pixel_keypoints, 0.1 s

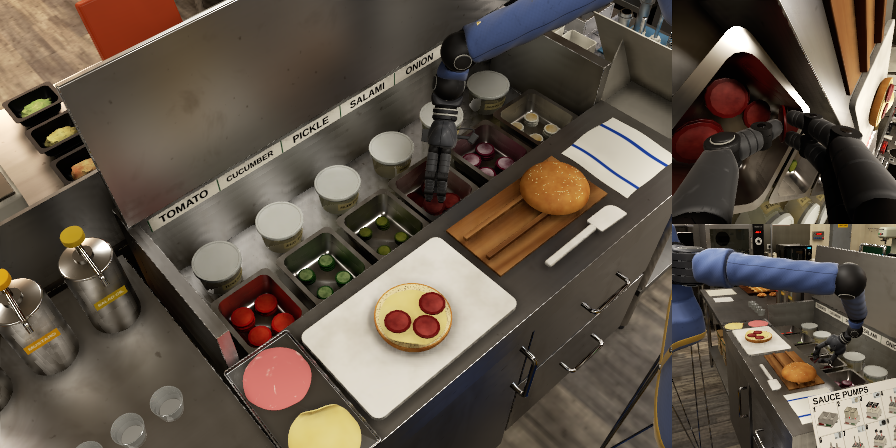R 245 -76 1715, -9 98 15, -22 13 -97, 2, tips 0 -13 177, 15 12 178, -15 11 178. Base. Camera 1369, -7 -64 -77

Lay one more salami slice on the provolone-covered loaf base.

R604355481599429479598430483t500501499i500499500m500500499 B500500500
